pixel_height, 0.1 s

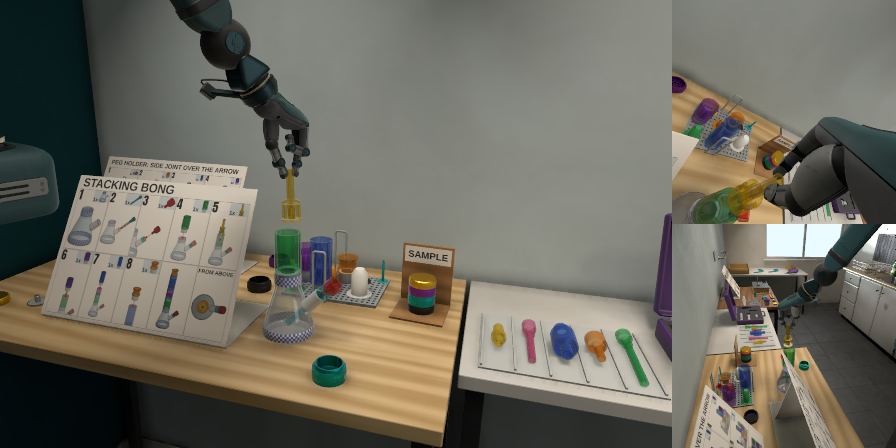R -78 150 885, 9 99 -7, 73 -2 69, 4, tips 15 32 124, 16 56 126, 6 45 63. Base. Camera 466, 0 27 96, 100 -2 0

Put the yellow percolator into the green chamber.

R284174307499499501496t501510497i502489496m500500500 B500500500
